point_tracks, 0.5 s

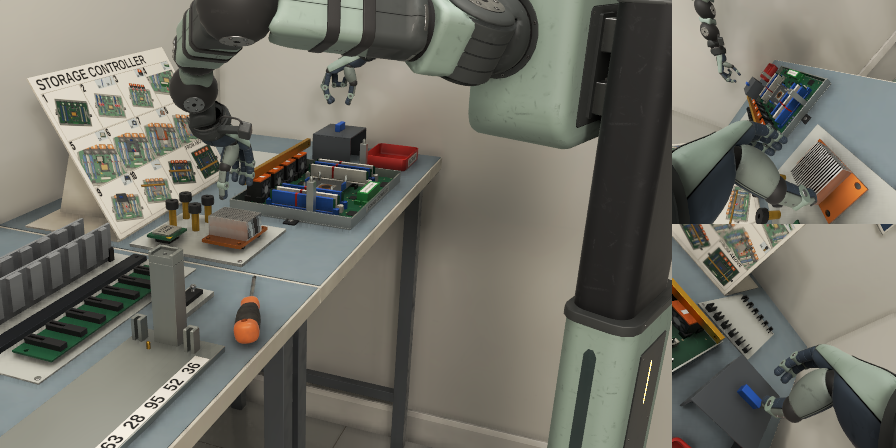R 8 -287 1718, -3 93 37, -94 -15 32, 28, tips 13 19 104, 20 60 106, 5 59 105, -8 34 55. L -166 -63 1235, -3 93 36, -36 33 -87, 66, tips 12 0 105, 18 -79 105, 4 -79 106, -11 -79 103. Base. Camera 481, 2 -93 -36
0: (339.9, 45.2, 1.673)
1: (348.3, 99.3, 1.710)
2: (328.6, 97.2, 1.725)
3: (0.013, 0.019, 0.104)
4: (0.020, 0.060, 0.106)
5: (0.005, 0.059, 0.105)
6: (-0.008, 0.034, 0.055)
10: (233.2, 113.2, 1.191)
11: (221.5, 192.2, 1.197)
12: (246.7, 177.5, 1.272)
13: (0.012, 0.000, 0.105)
14: (0.018, -0.079, 0.105)
15: (0.004, -0.079, 0.106)
16: (-0.011, -0.079, 0.103)
base: (0.000, 0.000, 0.000)

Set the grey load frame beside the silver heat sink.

0: (339.9, 45.2, 1.673)
1: (348.4, 99.3, 1.710)
2: (328.5, 97.2, 1.725)
5: (0.005, 0.060, 0.105)
6: (-0.008, 0.034, 0.056)
10: (240.5, 104.1, 1.212)
11: (234.8, 180.9, 1.223)
12: (248.3, 169.0, 1.287)
13: (0.013, -0.010, 0.105)
14: (0.018, -0.068, 0.105)
15: (0.004, -0.070, 0.106)
16: (-0.011, -0.070, 0.103)
